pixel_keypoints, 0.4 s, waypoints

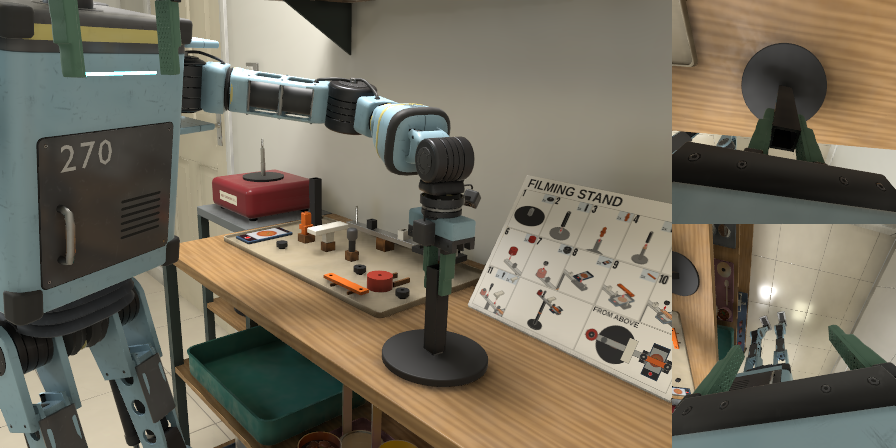R -208 -158 570, 0 96 27, -48 24 -85, 110. L 168 100 957, 0 96 28, 50 24 -83, 26. Base. Camera 498, 0 -96 -27

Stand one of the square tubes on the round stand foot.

R277102500337259500234260500 L604492503603598514596592491 B500500500
